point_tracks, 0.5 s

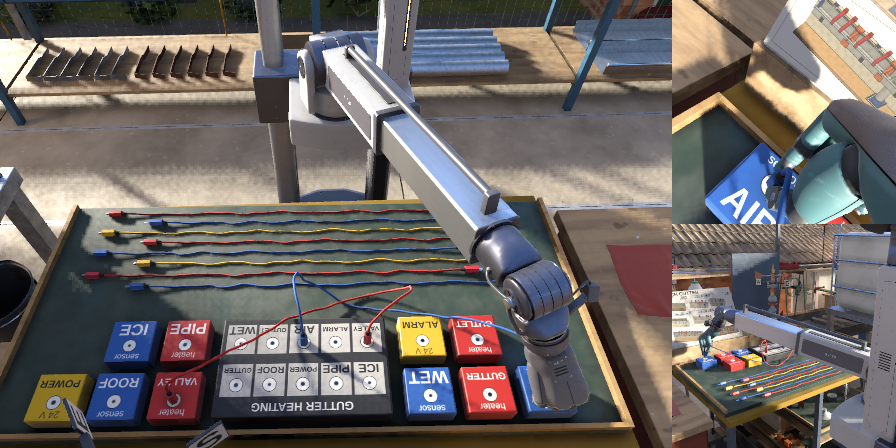R 359 267 775, 18 44 88, 28 83 -48, 0, tips 13 36 122, 16 59 122, 7 32 70, -8 28 63, -17 31 56. Base. Camera 849, 0 -64 -77
0: (573.3, 374.4, 0.670)
1: (551.1, 380.3, 0.780)
2: (557.3, 392.5, 0.771)
3: (0.013, 0.036, 0.122)
4: (0.016, 0.059, 0.122)
5: (0.007, 0.032, 0.070)
6: (-0.008, 0.028, 0.063)
7: (-0.017, 0.031, 0.056)
base: (0.000, 0.000, 0.000)

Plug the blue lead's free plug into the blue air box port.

0: (570.0, 379.9, 0.670)
1: (550.2, 382.1, 0.781)
2: (556.3, 394.3, 0.772)
3: (0.021, 0.075, 0.099)
4: (0.024, 0.022, 0.102)
5: (0.007, 0.033, 0.072)
7: (-0.016, 0.031, 0.058)
